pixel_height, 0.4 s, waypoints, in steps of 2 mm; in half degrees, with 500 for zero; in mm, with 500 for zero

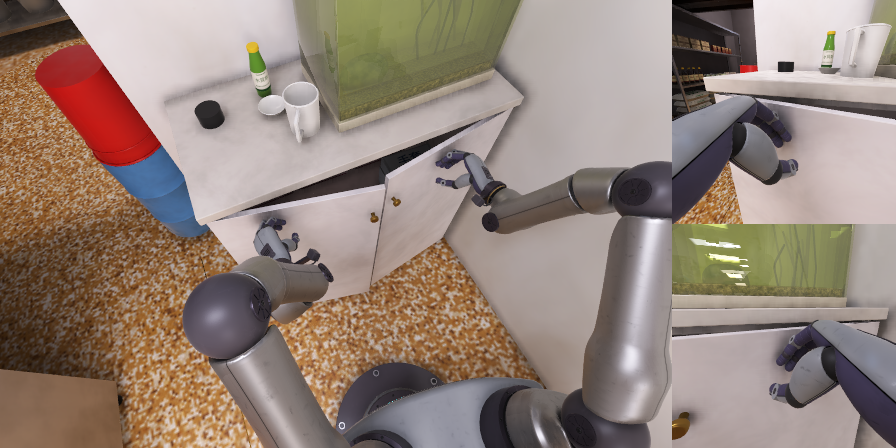R 272 772 585, -63 67 40, 12 -42 90, 30, tips 17 28 137, 25 75 138, 6 75 138, -14 75 134. L -157 770 403, 20 72 66, 77 30 -56, 29, tips 16 -28 137, 25 -74 138, 6 -74 138, -14 -76 134. Camera 1623, -3 88 48, 100 4 0

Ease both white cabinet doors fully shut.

R432168425501502503499t500501499i500500500m500500500r500500500 L295220426507496499501t500500500i500499500m500500500r500500500
